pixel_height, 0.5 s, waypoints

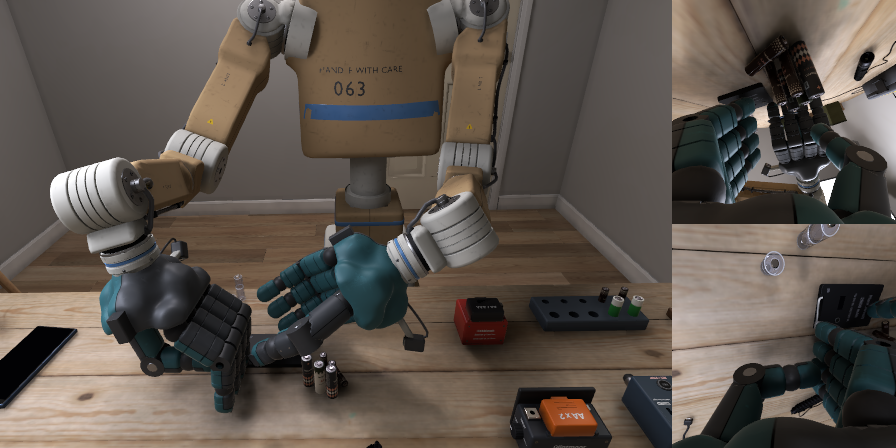R -201 441 390, 23 97 -11, 97 -24 -1, 0, tips 0 30 144, 43 53 181, 14 53 181, -14 53 181, -43 53 181. L -84 385 420, -86 50 -9, -8 -30 -95, 79, tips 0 54 180, 43 -51 183, 14 -51 183, -14 -51 183, -43 -51 183. Camera 461, -1 48 88, 100 3 0

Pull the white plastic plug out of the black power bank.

R194383010499501502501t500500500i500496504m500496504r500496504l500496504 L281334065498499501503t500500500i500488501m500500500r500500500l500500500
